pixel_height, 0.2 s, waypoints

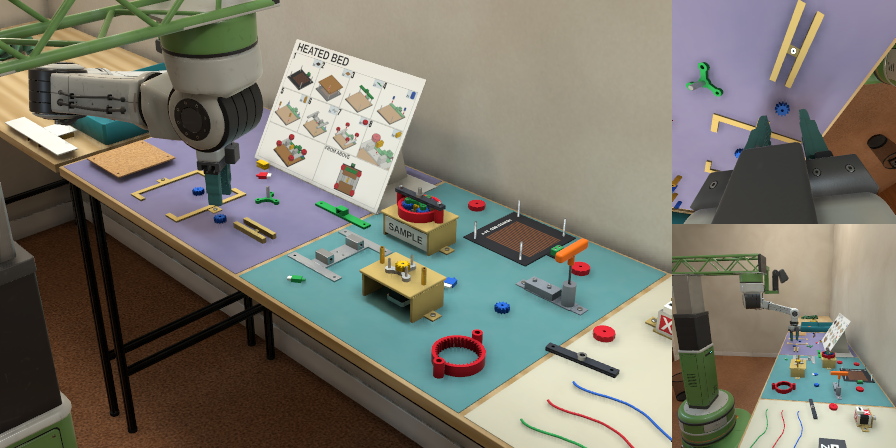R -266 867 1766, 0 100 -1, -25 -1 -97, 42. Base. Camera 934, -1 47 88, 100 3 0

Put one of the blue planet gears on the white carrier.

R217195061500502499500 B500500500
